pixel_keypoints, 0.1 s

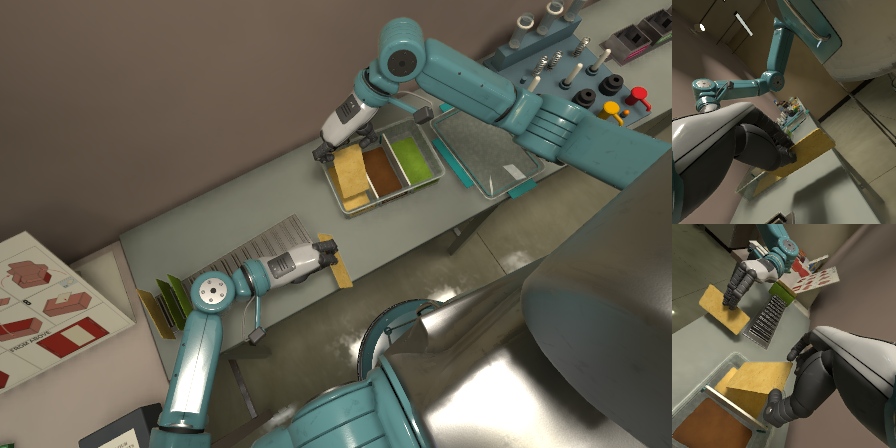R 21 -134 719, 9 32 94, -92 39 -5, 33, tips 15 14 109, 16 79 109, 6 44 66. L -14 70 722, 53 1 85, -70 58 43, 0, tips 15 -40 125, 21 -53 126, 4 -56 125. Base. Camera 786, -5 -33 -94

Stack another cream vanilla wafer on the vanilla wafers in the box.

R506336503518385502501396503t500504499i500497499m500500500 L472560526508552517516545515t502494499i500503499m500501500 B500500500
